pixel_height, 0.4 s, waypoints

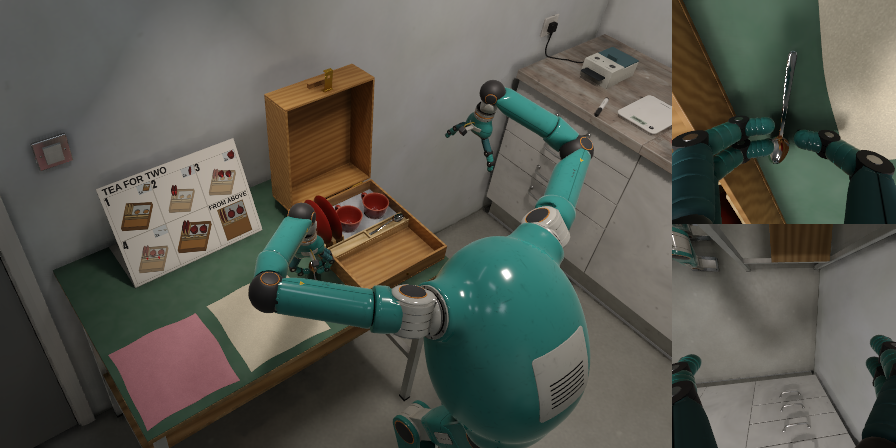R 480 1238 1596, -8 99 9, -60 -12 79, 126, tips 0 -91 135, 12 89 136, -12 90 136. L 5 1414 1233, 15 99 4, -95 16 -26, 18, tips 0 18 130, 12 -17 131, -12 -17 130. Base. Camera 1446, 4 70 71, 100 -5 0

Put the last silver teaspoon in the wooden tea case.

R468151208t500499500i500500500m500500500 L313270031501506497499t500500500i500501500m500500500 B500500500
